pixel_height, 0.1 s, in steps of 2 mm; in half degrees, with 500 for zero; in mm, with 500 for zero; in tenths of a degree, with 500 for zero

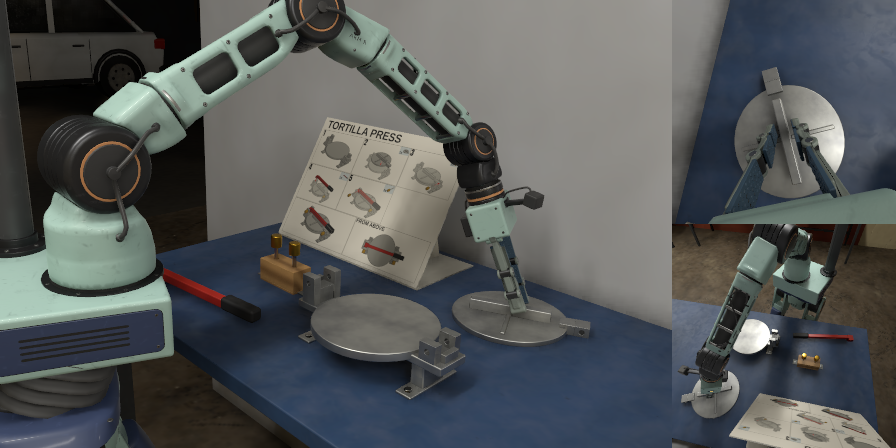R 332 467 1024, 36 92 -15, -38 0 -92, 28. Base. Camera 1363, 1 32 95, 100 -3 0

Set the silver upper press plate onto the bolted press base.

R518299445500500500500
